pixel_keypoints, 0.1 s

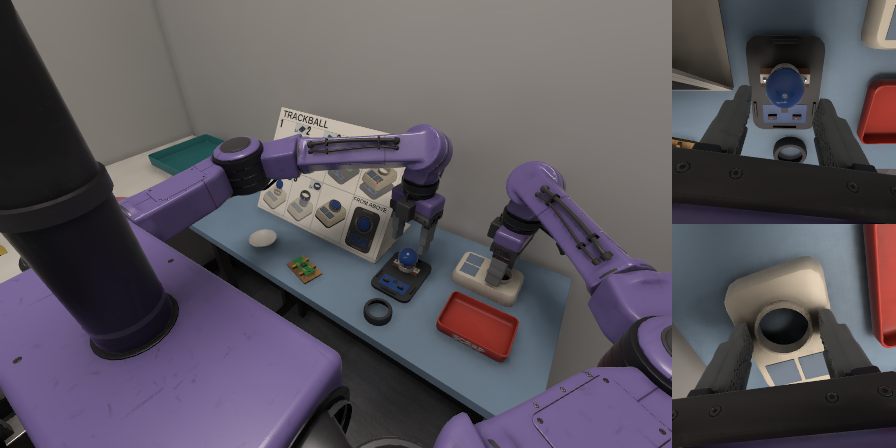R 354 99 680, 2 79 61, -71 44 -55, 62. L 162 34 686, 2 79 62, 67 45 -60, 59. Base. Camera 1348, -2 -79 -61

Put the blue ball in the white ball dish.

R692480458679536464663566461 L580469525 B500500500
